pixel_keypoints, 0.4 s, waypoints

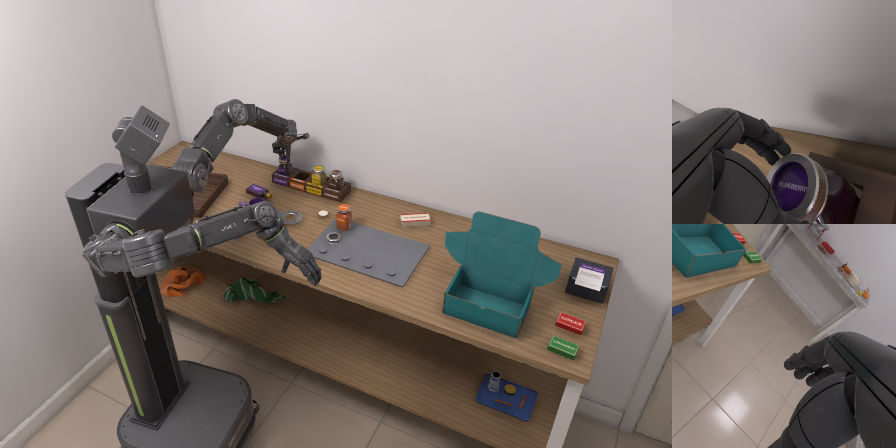R -93 133 1581, 2 81 59, 94 19 -29, 81, tips 13 -10 103, 18 89 104, 3 90 105, -11 90 102, -24 88 86. L -214 -277 2488, 2 80 59, 44 53 -73, 59, tips 12 -3 105, 19 -75 105, 5 -75 105, -8 -34 55, -18 -33 50. Base. Camera 1348, -2 -81 -59

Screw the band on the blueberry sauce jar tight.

R462519500447567500482578500 L446362500453405503443396496t500493500i500505500m500506500r500500500l500500500 B500500500
